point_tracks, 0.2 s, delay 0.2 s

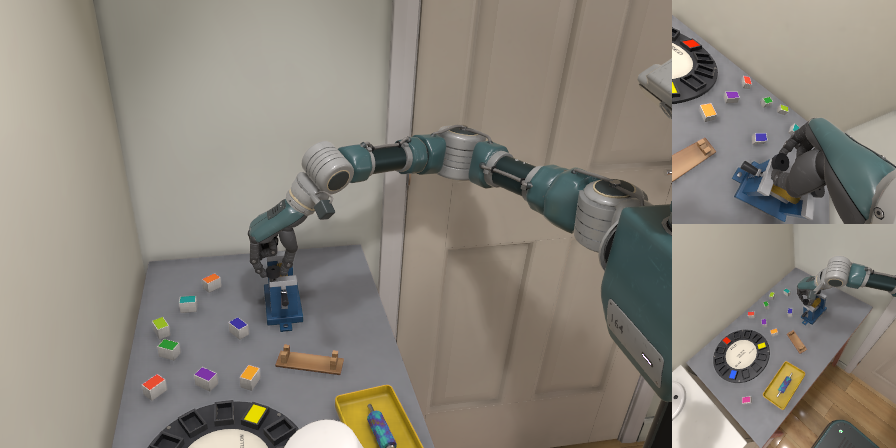R -117 86 1102, -1 86 51, -99 7 -13, 11, tips 15 29 124, 16 64 125, 7 45 63, -10 43 56, -22 42 51. Base. Camera 1610, 1 -86 -50
0: (268.7, 212.8, 1.042)
1: (280.1, 268.5, 1.104)
2: (263.5, 269.8, 1.100)
3: (0.015, 0.029, 0.124)
4: (0.016, 0.064, 0.125)
5: (0.007, 0.045, 0.063)
6: (-0.010, 0.043, 0.056)
7: (-0.022, 0.042, 0.051)
base: (0.000, 0.000, 0.000)

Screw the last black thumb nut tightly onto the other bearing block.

0: (269.4, 217.5, 1.046)
1: (277.9, 272.9, 1.108)
2: (267.1, 273.8, 1.106)
3: (0.017, 0.043, 0.120)
4: (0.018, 0.051, 0.121)
6: (-0.010, 0.044, 0.056)
